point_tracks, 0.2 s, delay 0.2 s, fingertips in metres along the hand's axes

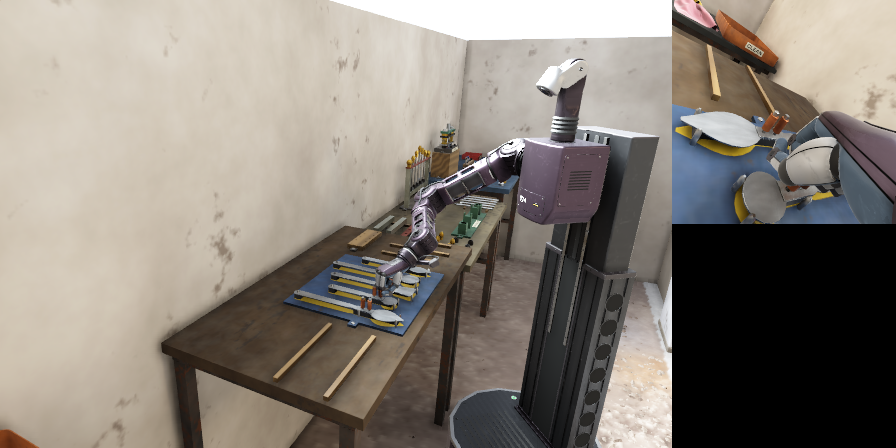R 135 206 1272, -24 97 7, -87 -19 -45, 0, tips 29 54 86, 17 36 53, 4 34 54, -8 31 49, -19 32 46. Base. Camera 1462, 1 -95 -32
0: (393.6, 255.1, 1.264)
1: (385.9, 296.4, 1.277)
2: (380.0, 295.6, 1.268)
3 thumb: (0.029, 0.054, 0.086)
4 index: (0.017, 0.036, 0.053)
5 middle: (0.004, 0.034, 0.054)
6 ring: (-0.008, 0.031, 0.049)
7 little: (-0.019, 0.032, 0.046)
base: (0.000, 0.000, 0.000)

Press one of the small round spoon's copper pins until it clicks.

0: (394.1, 261.3, 1.271)
1: (386.5, 302.3, 1.284)
2: (380.7, 301.6, 1.275)
3 thumb: (0.029, 0.055, 0.086)
7 little: (-0.018, 0.031, 0.046)
